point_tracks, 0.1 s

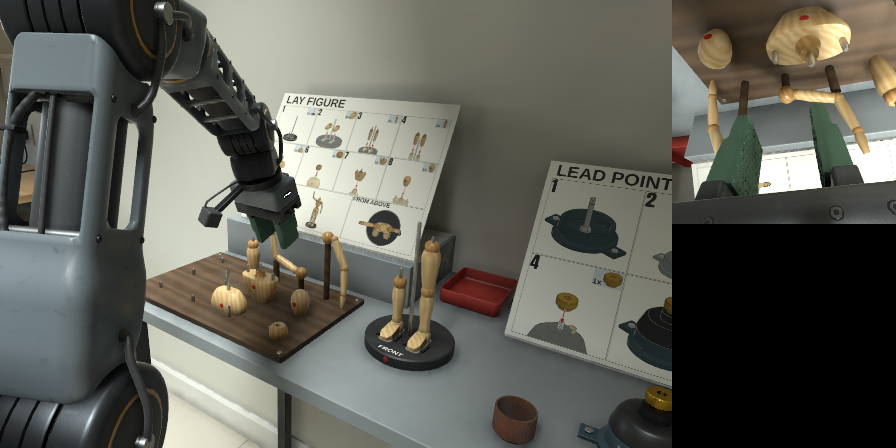R -98 16 793, 17 81 56, -82 -20 54, 40. Base. Camera 387, 3 -95 -31
0: (257.0, 169.8, 0.726)
1: (289.8, 236.7, 0.776)
2: (262.6, 229.2, 0.809)
base: (0.000, 0.000, 0.000)

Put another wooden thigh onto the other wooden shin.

0: (234.8, 172.6, 0.767)
1: (267.6, 236.9, 0.813)
2: (245.0, 228.8, 0.850)
